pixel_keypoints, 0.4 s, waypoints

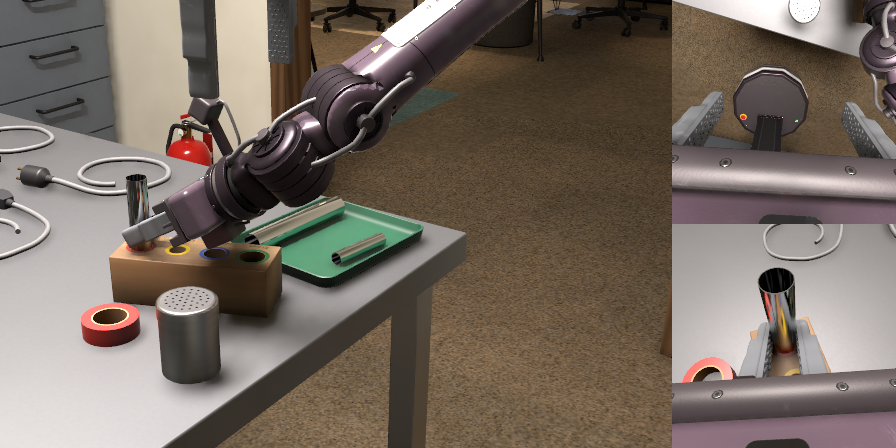R -208 7 1021, -79 31 52, 41 -36 84, 21. L -70 -123 724, 0 92 39, 41 -35 84, 110. Camera 482, 0 -92 -39

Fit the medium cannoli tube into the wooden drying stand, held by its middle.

R389456501294524495322497506 L403087500447234500364288500
